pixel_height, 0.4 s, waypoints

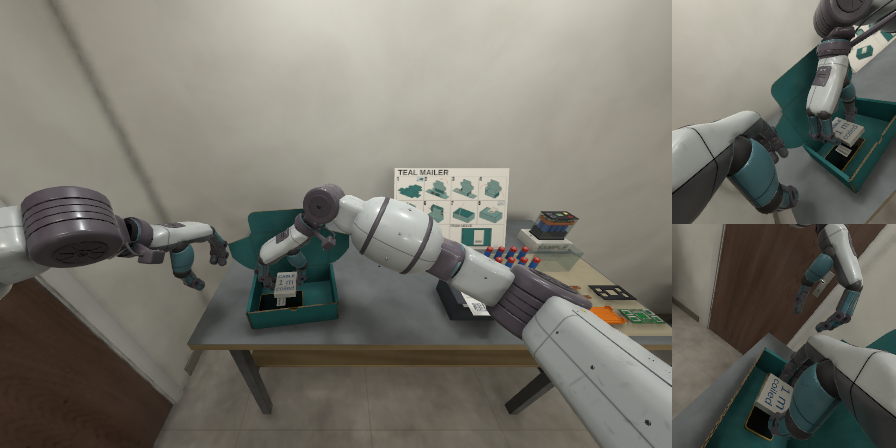R -140 466 409, -2 100 0, -99 -2 -11, 50, tips 21 18 153, 30 88 155, 6 88 155. L -296 383 369, 2 100 8, -22 8 -97, 50, tips 21 -23 153, 30 -93 155, 6 -93 155. Base. Head 0 34. Camera 560, 0 57 83, 100 0 0

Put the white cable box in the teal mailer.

R286292043500502501485t501514499i500491498m500496499 L208269176500500500499t500501500i500500500m500500500 B499500500 E499500
